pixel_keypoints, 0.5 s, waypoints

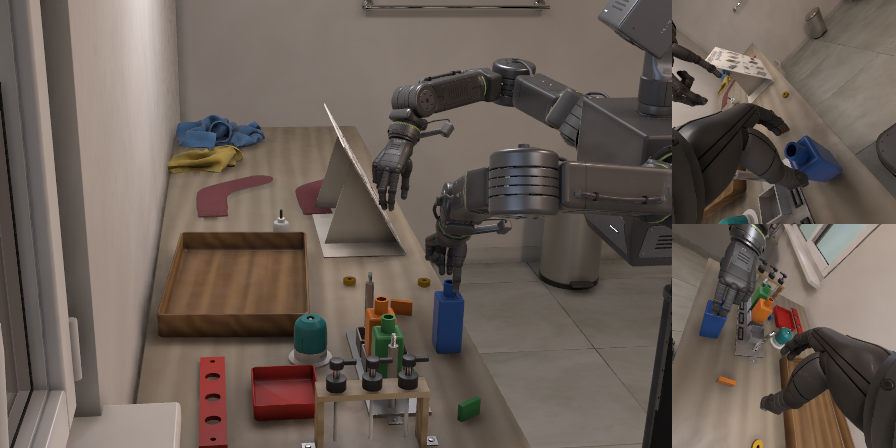R 118 -48 1862, -2 94 34, -47 30 -83, 62, tips 13 2 104, 19 77 105, 5 77 105, -8 33 55, -18 33 50. L 209 97 1729, -2 94 34, 11 34 -93, 63, tips 13 -1 105, 20 -77 106, 6 -78 106, -8 -33 55, -18 -33 50. Base. Camera 835, 2 -94 -35

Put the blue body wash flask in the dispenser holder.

R561374500566455499551470501t500500500i500500500m500501500r500500500l500500500 L616520508616622513608599504t499494500i500508500m500510500r500500500l500500500 B500500500
